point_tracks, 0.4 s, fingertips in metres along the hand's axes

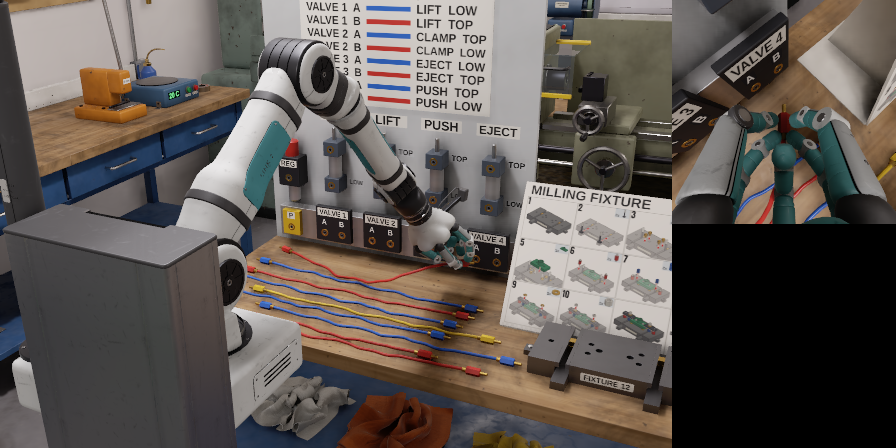R 260 78 1675, 57 64 52, -39 76 -51, 21, tips 0 -25 147, 23 -7 147, 6 8 145, 12 -17 93, -10 -4 145. Base. Camera 799, -3 -93 -38
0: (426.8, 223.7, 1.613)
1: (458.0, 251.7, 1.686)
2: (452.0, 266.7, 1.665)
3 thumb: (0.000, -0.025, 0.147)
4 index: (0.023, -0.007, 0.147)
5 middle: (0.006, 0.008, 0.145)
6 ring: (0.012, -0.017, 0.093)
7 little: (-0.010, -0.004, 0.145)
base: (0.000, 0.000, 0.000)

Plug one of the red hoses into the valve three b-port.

0: (423.4, 225.8, 1.602)
1: (444.3, 251.4, 1.693)
2: (443.1, 261.4, 1.679)
4 index: (0.023, -0.008, 0.146)
5 middle: (-0.002, 0.001, 0.138)
6 ring: (0.012, -0.017, 0.094)
7 little: (0.000, 0.002, 0.138)
